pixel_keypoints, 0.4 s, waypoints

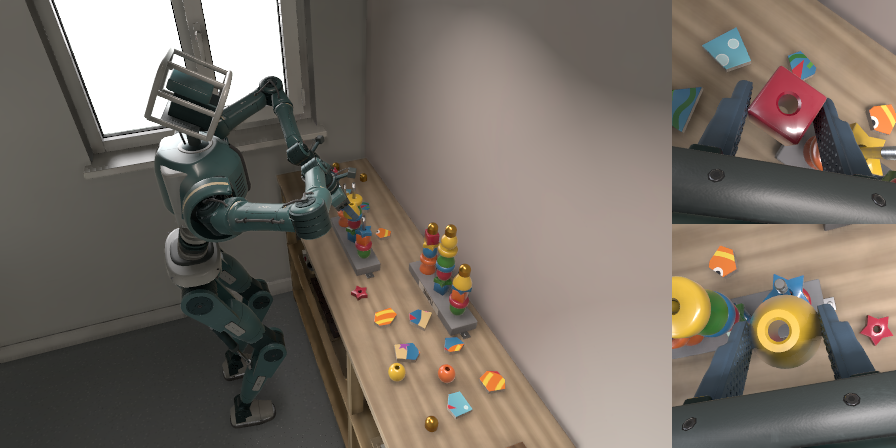R 49 -43 1514, 54 54 65, 30 59 -74, 51. L -14 -183 1758, 54 26 80, 66 45 -60, 48. Base. Camera 1166, -3 -78 -63

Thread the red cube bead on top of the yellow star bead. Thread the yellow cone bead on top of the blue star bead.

R494445500511470497517486502 L473412449498437449489427448 B500500500
